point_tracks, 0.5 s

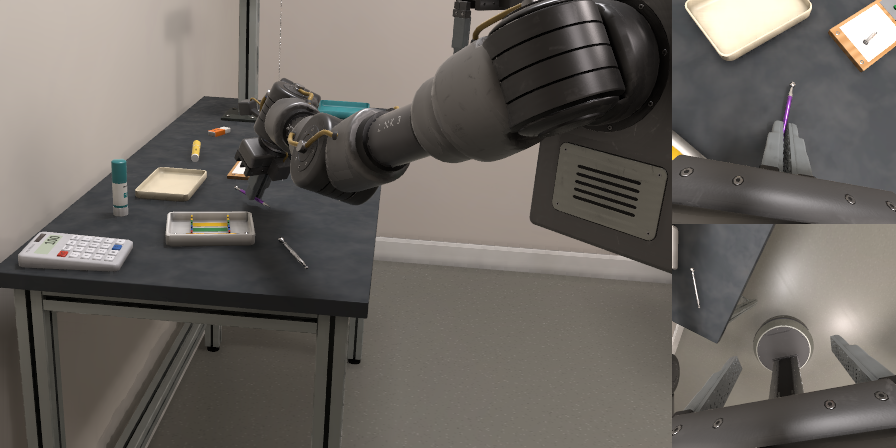R 228 -252 1242, -5 94 34, 76 -18 62, 110. L -145 -59 1470, -36 63 68, 80 -16 58, 4. Camera 1288, 5 -94 -34
0: (494.6, -25.6, 1.201)
1: (456.4, 59.5, 1.202)
2: (512.1, 54.5, 1.282)
10: (274.9, 143.5, 1.388)
11: (259.8, 189.4, 1.477)
12: (248.2, 191.3, 1.463)

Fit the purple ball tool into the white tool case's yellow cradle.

0: (494.7, -25.7, 1.200)
1: (456.6, 59.4, 1.201)
2: (512.3, 54.3, 1.282)
10: (271.4, 120.3, 1.349)
11: (240.9, 171.4, 1.418)
12: (234.7, 174.2, 1.401)
